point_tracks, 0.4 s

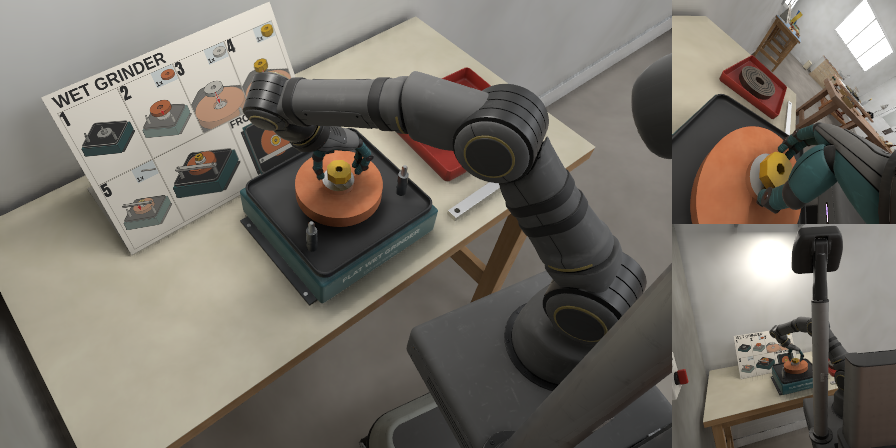R 6 -90 964, -2 59 81, 96 -23 19, 50, tips 13 8 105, 20 70 105, 6 70 105. Base. Camera 881, 2 -58 -81
0: (340.2, 115.8, 0.867)
1: (318.1, 173.4, 0.957)
2: (358.2, 164.5, 0.970)
3: (0.013, 0.008, 0.105)
4: (0.020, 0.070, 0.105)
5: (0.006, 0.070, 0.105)
base: (0.000, 0.000, 0.000)

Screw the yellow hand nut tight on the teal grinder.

0: (340.0, 116.2, 0.865)
1: (332.8, 184.6, 0.943)
2: (344.2, 153.8, 0.983)
3: (0.013, 0.007, 0.105)
4: (0.020, 0.071, 0.105)
